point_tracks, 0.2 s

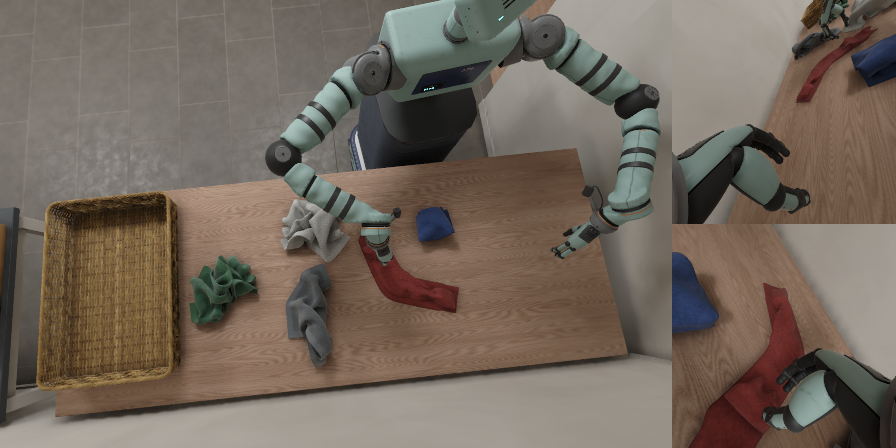R 134 76 1117, -11 -5 99, 40 91 9, 31, tips 13 18 104, 18 61 105, 3 61 105. L 641 52 1037, 1 20 98, 61 -78 15, 46, tips 13 -10 105, 18 -69 106, 3 -69 106. Base. Camera 1186, -1 -20 -98
0: (388.5, 253.2, 0.998)
1: (375.4, 240.4, 1.115)
2: (381.9, 255.4, 1.119)
3: (0.013, 0.018, 0.104)
4: (0.018, 0.061, 0.105)
5: (0.003, 0.061, 0.105)
10: (588.5, 234.3, 0.919)
11: (566.3, 232.2, 1.042)
12: (554.3, 250.4, 1.032)
13: (0.013, -0.010, 0.105)
14: (0.018, -0.069, 0.106)
15: (0.003, -0.069, 0.106)
base: (0.000, 0.000, 0.000)

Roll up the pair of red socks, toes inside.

0: (384.4, 244.5, 1.000)
1: (373.5, 236.7, 1.120)
2: (380.7, 252.6, 1.119)
3: (0.013, 0.016, 0.104)
5: (0.003, 0.062, 0.105)
10: (588.6, 234.3, 0.919)
11: (566.3, 232.2, 1.042)
12: (554.3, 250.4, 1.032)
13: (0.013, -0.010, 0.104)
15: (0.003, -0.069, 0.105)
